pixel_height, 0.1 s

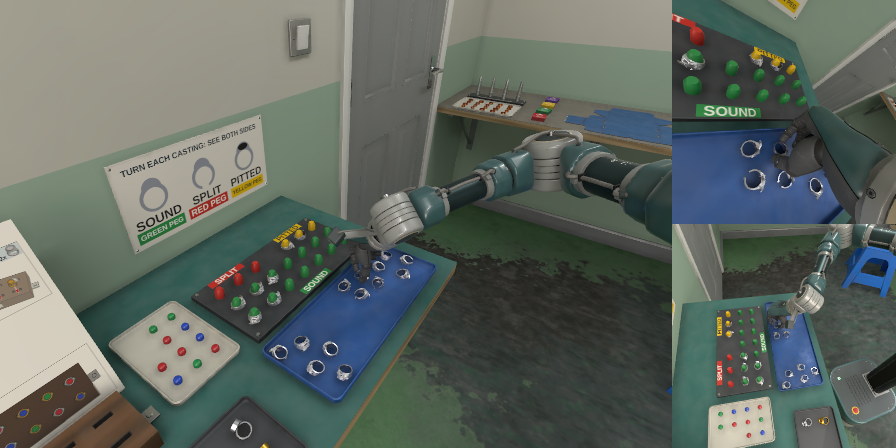R 59 530 618, 0 100 -1, -32 1 95, 10, tips 15 30 125, 15 67 125, 7 43 74, -9 40 65, -22 39 59. Base. Camera 550, 1 55 84, 100 -1 0

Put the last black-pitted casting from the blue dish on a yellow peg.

R359271020500500500497t500502499i500499500m500500498r499500499l500500499 B500500500
